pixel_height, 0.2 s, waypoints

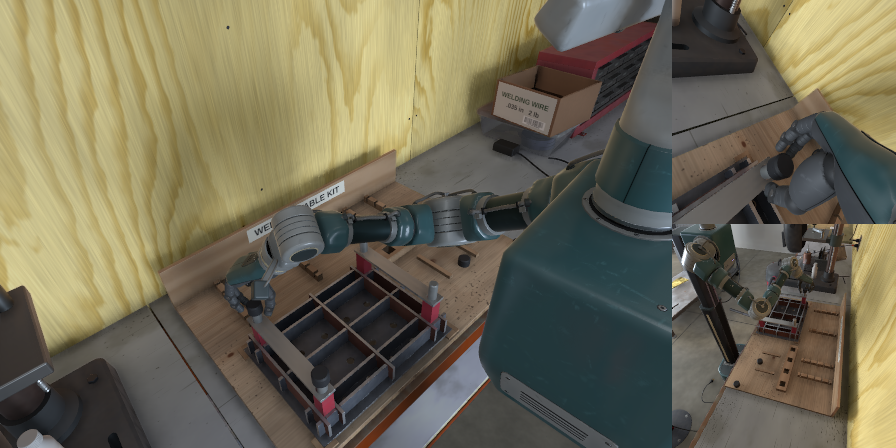R -192 592 511, -2 100 3, -95 -3 32, 39, tips 16 19 124, 24 73 125, 5 73 125, -10 41 60, -22 40 54. Base. Camera 749, -4 62 79, 100 6 0

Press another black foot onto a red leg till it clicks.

R253303166500500500501t500501500i499500500m500500500r500500504l500499502 B500500500
